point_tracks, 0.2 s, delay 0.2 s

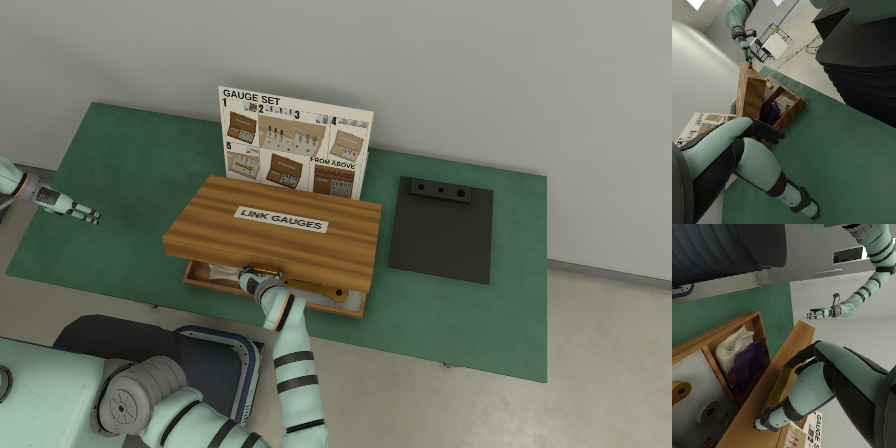R -172 111 910, 12 -27 95, -98 -19 6, 45, tips 12 -1 105, 12 75 106, 5 38 52. L -656 -19 1000, 0 36 93, -98 -19 7, 81, tips 13 11 103, 18 -88 105, 3 -90 105. Base. Camera 1107, 0 -36 -93
0: (243.3, 293.7, 0.796)
1: (274.5, 273.5, 0.908)
2: (247.4, 267.9, 0.912)
3: (0.012, -0.001, 0.105)
4: (0.012, 0.075, 0.106)
5: (0.005, 0.038, 0.052)
10: (44.9, 195.5, 0.888)
11: (58.9, 211.9, 1.003)
12: (95.8, 219.2, 0.996)
13: (0.013, 0.011, 0.103)
14: (0.018, -0.088, 0.105)
15: (0.003, -0.090, 0.105)
base: (0.000, 0.000, 0.000)

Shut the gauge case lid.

0: (244.2, 305.6, 0.820)
1: (271.1, 285.3, 0.934)
2: (251.0, 281.3, 0.938)
3: (0.011, 0.034, 0.102)
4: (0.016, 0.040, 0.099)
10: (44.5, 195.6, 0.887)
11: (58.7, 212.1, 1.003)
12: (95.6, 219.3, 0.996)
14: (0.018, -0.090, 0.105)
